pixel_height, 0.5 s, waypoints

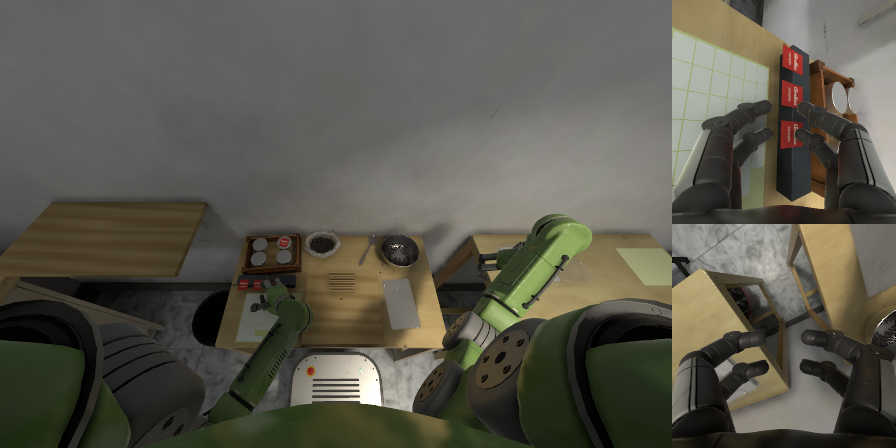R 492 670 265, 0 100 0, -90 0 43, 34, tips 18 -25 131, 18 25 131, -18 25 130, -18 -25 130. L -252 811 271, -57 64 51, 0 -62 79, 27, tips 18 22 146, 18 -21 147, -18 -21 146, -18 22 147. Base. Head 0 55. Camera 858, 0 82 57, 100 0 0

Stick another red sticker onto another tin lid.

R492276189500500500501i500500500m500500500r500500500 L267288046500500500492t500496500i500505500m500505500r500495500 B500500500
